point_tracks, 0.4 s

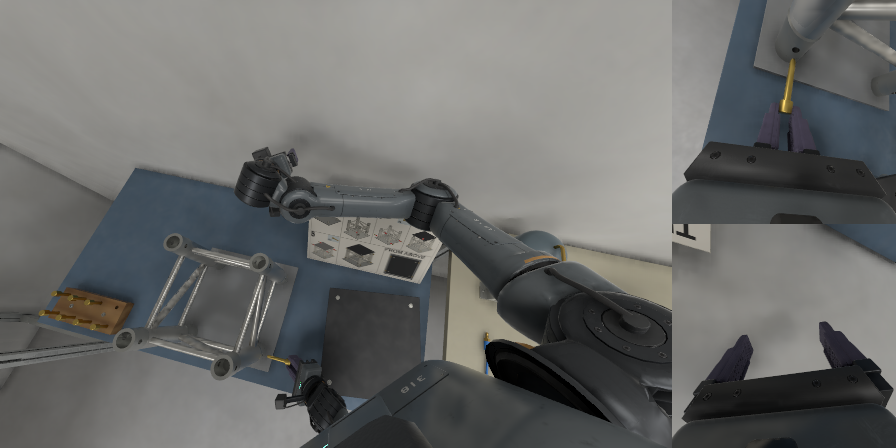R -161 -166 620, -8 -45 89, -95 29 6, 94. L -133 428 727, -55 -4 83, 21 -97 10, 17. Base. Camera 1613, 0 -36 -93
0: (265.7, 171.4, 0.513)
1: (294.2, 153.1, 0.617)
2: (253.5, 166.5, 0.623)
10: (309.9, 385.8, 0.628)
11: (293.1, 355.9, 0.729)
12: (290.3, 368.1, 0.726)
base: (0.000, 0.000, 0.000)

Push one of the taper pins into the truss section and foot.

10: (307.6, 384.7, 0.628)
11: (290.8, 356.0, 0.729)
12: (288.6, 366.1, 0.726)
